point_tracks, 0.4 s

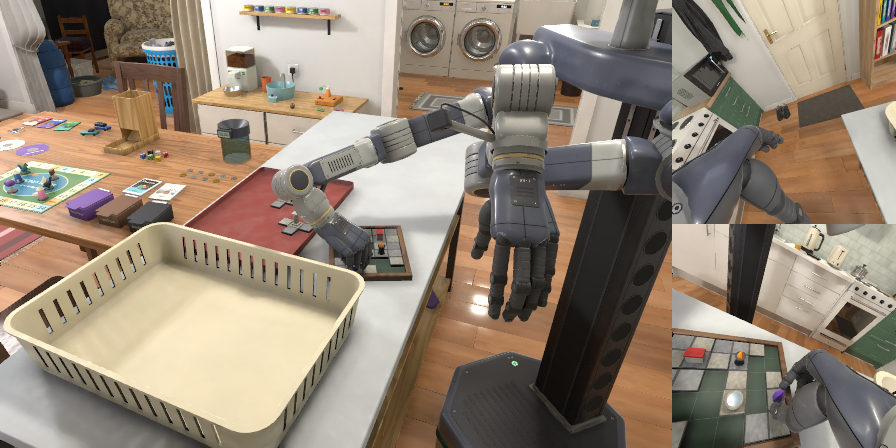R 43 85 1088, 11 73 67, 89 23 -40, 11, tips 16 28 125, 15 65 126, 7 44 65, -10 43 57, -22 41 52. L 193 69 620, -11 84 53, 2 -53 85, 96, tips 15 12 123, 21 -106 124, 4 -106 125, -13 -107 122, -28 -104 102. Base. Camera 659, -1 -86 -51
0: (349.2, 221.7, 1.007)
1: (348.0, 259.6, 1.094)
2: (360.6, 263.3, 1.081)
3: (0.016, 0.028, 0.125)
4: (0.015, 0.065, 0.126)
5: (0.007, 0.044, 0.065)
6: (-0.010, 0.043, 0.057)
7: (-0.022, 0.041, 0.052)
10: (515.7, 194.7, 0.557)
11: (476.8, 251.0, 0.670)
12: (499.5, 308.5, 0.571)
13: (0.015, 0.012, 0.123)
14: (0.021, -0.106, 0.124)
15: (0.004, -0.106, 0.125)
16: (-0.013, -0.107, 0.122)
17: (-0.028, -0.104, 0.102)
base: (0.000, 0.000, 0.000)

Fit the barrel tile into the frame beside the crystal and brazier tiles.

0: (349.0, 220.8, 1.006)
1: (347.9, 258.8, 1.093)
2: (360.6, 262.5, 1.080)
5: (0.007, 0.042, 0.072)
6: (-0.010, 0.041, 0.064)
7: (-0.022, 0.040, 0.057)
10: (515.6, 194.6, 0.557)
11: (476.7, 251.0, 0.670)
12: (499.4, 308.4, 0.571)
base: (0.000, 0.000, -0.001)
